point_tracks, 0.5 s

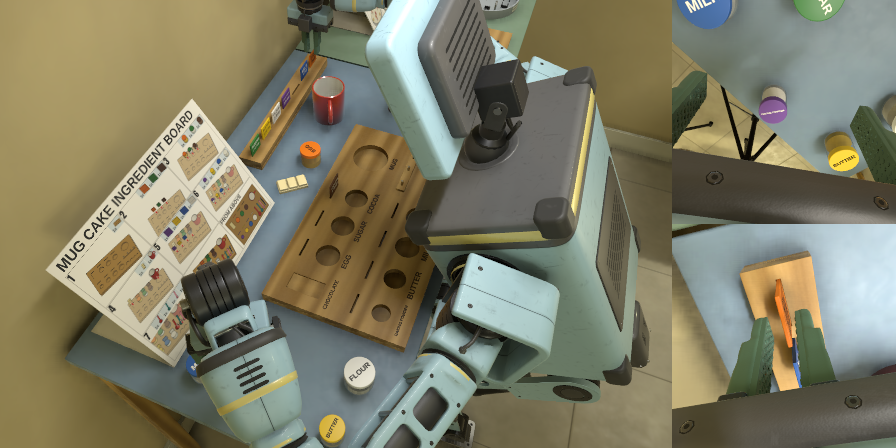R -66 -483 1411, 0 58 81, 93 29 -21, 18. L -152 208 834, 1 58 81, 97 -19 12, 110. Base. Camera 941, -1 -58 -81
0: (308.9, 6.4, 1.313)
1: (304.5, 45.3, 1.415)
2: (317.4, 48.4, 1.407)
10: (227.4, 320.0, 0.737)
11: (280.6, 342.8, 0.842)
12: (200.7, 360.8, 0.826)
base: (0.000, 0.000, 0.000)

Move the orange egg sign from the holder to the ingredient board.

0: (309.6, 15.1, 1.334)
1: (305.1, 52.9, 1.436)
2: (317.9, 56.0, 1.428)
10: (227.4, 319.7, 0.737)
11: (280.6, 342.5, 0.842)
12: (200.7, 360.6, 0.826)
